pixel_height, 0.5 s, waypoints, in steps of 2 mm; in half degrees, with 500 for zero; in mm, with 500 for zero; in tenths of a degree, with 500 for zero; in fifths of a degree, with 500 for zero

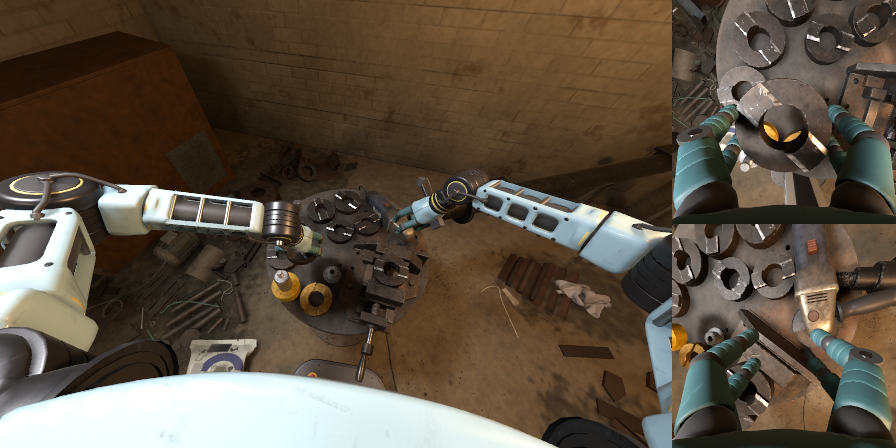R 217 551 399, -29 93 22, 93 22 31, 53, tips 19 -34 131, 19 36 131, -19 36 131, -19 -35 131. L -97 552 321, 3 95 32, 100 0 -9, 90, tips 19 52 132, 19 -54 132, -19 -53 132, -19 52 131. Base. Head 9 54. Camera 1471, 0 81 59, 100 0 0

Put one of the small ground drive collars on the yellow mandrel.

R417269455489517532489t500504499i500495499m500495499r500505499 L276266462500476500485t499471499i501547495m501548494r501453493 B500500500
